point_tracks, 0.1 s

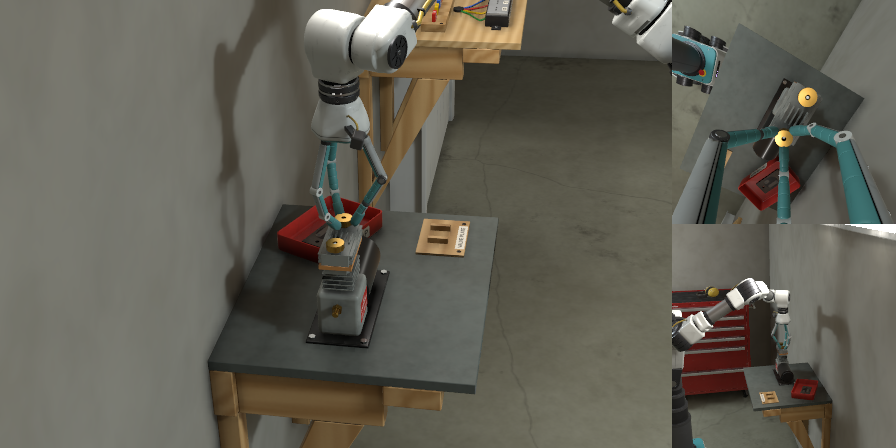R 12 -9 1722, 4 87 50, -98 -7 20, 21, tips 0 -15 198, 14 8 199, -16 9 199. Base. Camera 1832, -4 -87 -50
0: (340.3, 147.2, 1.662)
1: (356.0, 218.4, 1.718)
2: (330.2, 216.5, 1.726)
3: (0.000, -0.015, 0.198)
4: (0.014, 0.008, 0.199)
5: (-0.016, 0.009, 0.199)
base: (0.000, 0.000, 0.000)

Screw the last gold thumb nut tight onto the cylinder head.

0: (339.2, 147.3, 1.662)
1: (347.4, 220.6, 1.713)
2: (336.9, 214.4, 1.731)
3: (0.000, -0.007, 0.196)
4: (0.001, 0.002, 0.195)
5: (-0.002, 0.001, 0.194)
